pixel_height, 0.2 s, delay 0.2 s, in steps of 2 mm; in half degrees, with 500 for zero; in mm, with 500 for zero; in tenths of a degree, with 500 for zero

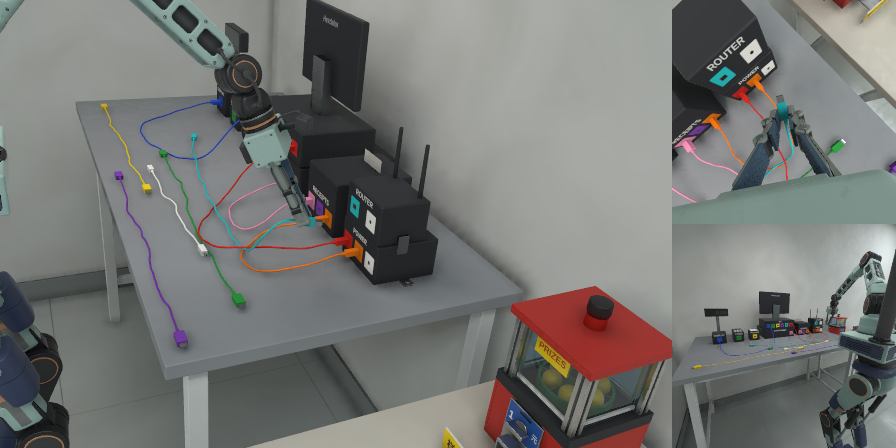R -20 552 1110, 44 90 -3, -4 -1 -100, 15. Base. Camera 1547, 4 46 89, 100 -8 0

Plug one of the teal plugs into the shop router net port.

R305203500500466500485 B500500500
